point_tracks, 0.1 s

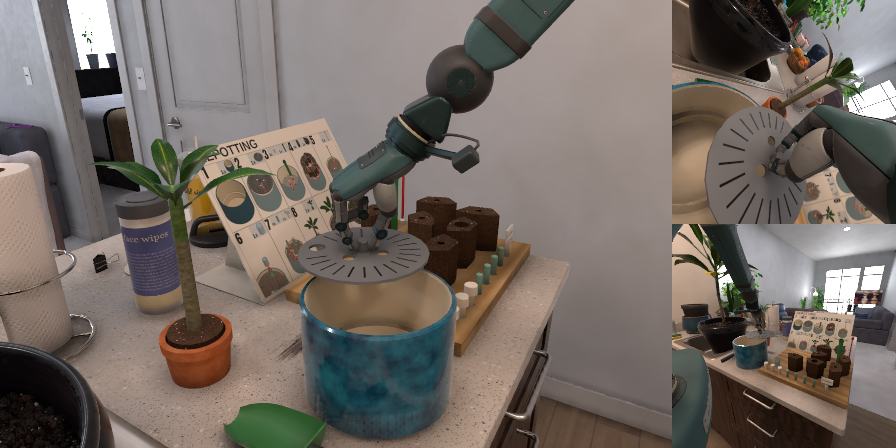R 34 23 653, 2 85 52, -100 5 -3, 4, tips 16 32 124, 16 58 126, 7 45 63. Base. Camera 1358, -3 -93 -36
0: (361.0, 157.2, 0.590)
1: (369.5, 239.4, 0.653)
2: (351.4, 240.3, 0.652)
3: (0.016, 0.032, 0.124)
4: (0.016, 0.058, 0.126)
5: (0.007, 0.045, 0.063)
base: (0.000, 0.000, 0.000)

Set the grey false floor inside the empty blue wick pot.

0: (374.0, 170.7, 0.546)
1: (378.6, 257.4, 0.609)
2: (362.8, 258.7, 0.607)
3: (0.016, 0.041, 0.122)
4: (0.017, 0.049, 0.123)
